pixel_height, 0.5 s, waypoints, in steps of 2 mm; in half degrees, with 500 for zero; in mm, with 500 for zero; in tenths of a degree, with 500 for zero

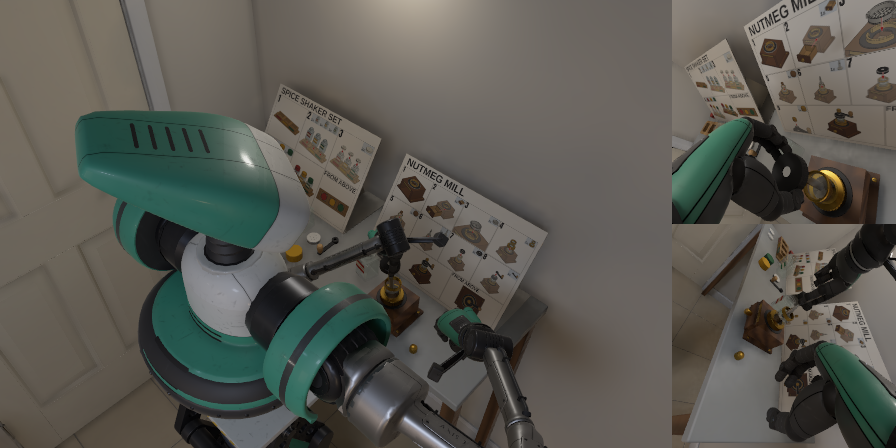R 245 1016 680, 23 95 20, -45 -8 89, 33, tips 15 23 124, 24 70 125, 6 71 125, -10 40 66, -22 39 59. L 124 999 898, -1 100 1, 0 1 -100, 43, tips 16 -17 124, 24 -74 125, 6 -75 125, -10 -43 56, -22 -42 51. Base. Camera 2051, 0 70 72, 100 1 0

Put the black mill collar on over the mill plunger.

R454343517500500500499t500500500m500500499r500500500l501501499 L389266515497500502485t502476494i498513497m500513496r500500500l501501501 B500500500
